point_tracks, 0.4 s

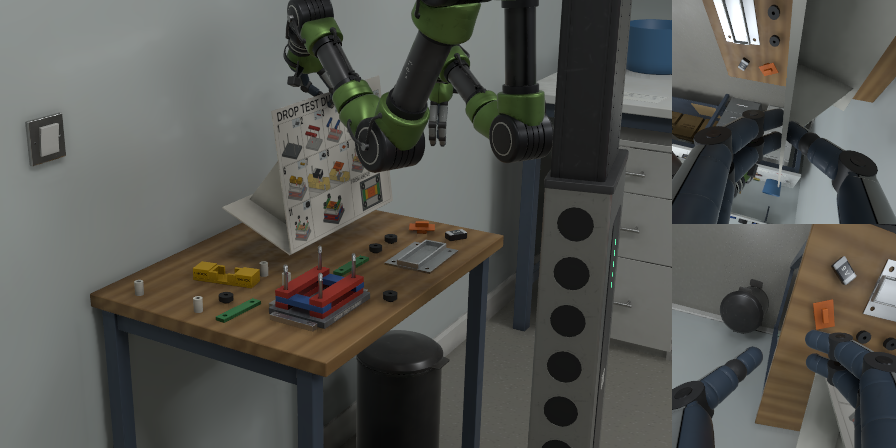R 246 -208 2478, 0 94 33, -20 33 -92, 37, tips 0 -27 145, 12 27 146, -12 27 146. L -15 -270 2242, 42 67 62, -81 -3 58, 0, tips 0 7 144, 12 -7 146, -12 -6 146. Base. Camera 848, 0 -94 -34
0: (439.9, 86.0, 2.438)
1: (439.4, 132.8, 2.504)
2: (436.9, 138.7, 2.451)
3: (0.000, -0.027, 0.145)
4: (0.012, 0.027, 0.146)
5: (-0.012, 0.027, 0.146)
10: (303.8, 55.0, 2.167)
11: (324.3, 97.8, 2.248)
12: (331.8, 97.4, 2.236)
13: (0.000, 0.007, 0.144)
14: (0.012, -0.007, 0.146)
15: (-0.012, -0.006, 0.146)
base: (0.000, 0.000, 0.000)

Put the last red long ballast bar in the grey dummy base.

0: (440.0, 86.0, 2.438)
1: (439.5, 132.8, 2.504)
2: (436.9, 138.7, 2.451)
4: (0.012, 0.026, 0.146)
10: (318.0, 56.4, 2.189)
11: (337.5, 98.4, 2.271)
12: (345.0, 98.1, 2.259)
13: (0.000, -0.018, 0.130)
14: (0.012, 0.017, 0.132)
15: (-0.012, 0.016, 0.133)
